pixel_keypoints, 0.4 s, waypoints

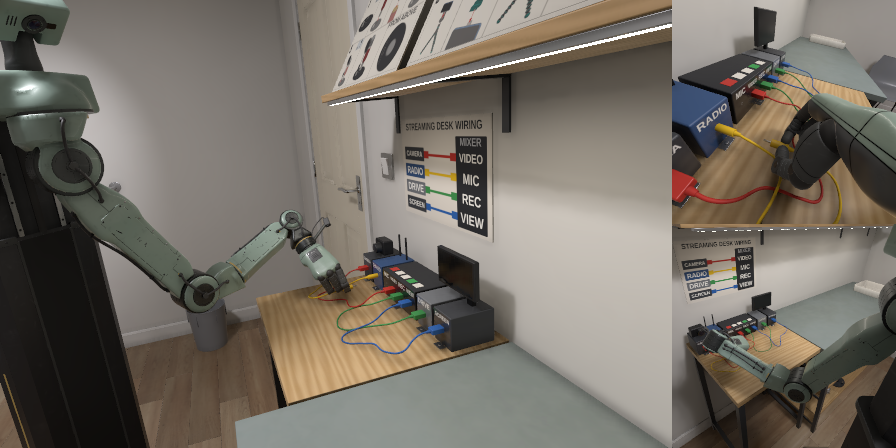R 28 196 1199, 51 81 30, 28 17 -94, 0, tips 25 42 129, 25 66 131, 8 54 76, -13 51 67. Base. Camera 504, -10 -97 -24

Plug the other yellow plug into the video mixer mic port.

R483560508502604514505610507t498506497i501493497m500499500r500499501 B500500500
